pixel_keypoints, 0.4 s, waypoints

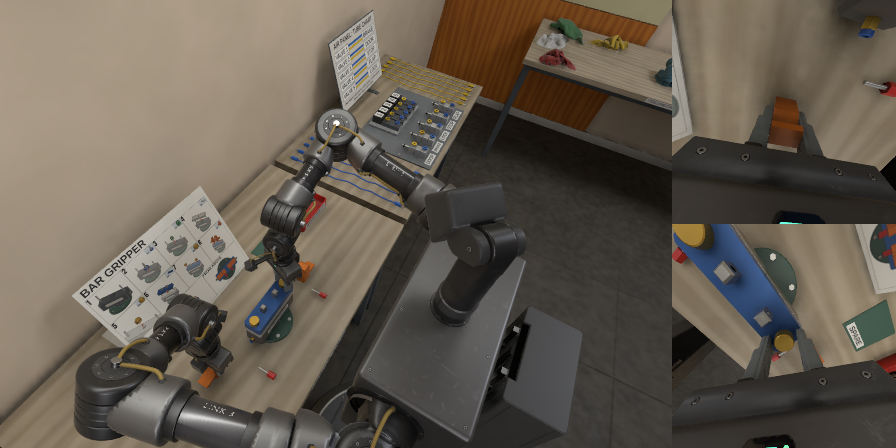R -149 163 1093, -9 64 76, -63 -63 45, 34. L -320 376 1023, -9 64 76, 88 41 -24, 30. Base. Camera 1886, 9 -64 -76

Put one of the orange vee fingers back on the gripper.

R446548500456585513437584487 L371684500385717501372705499 B500500500
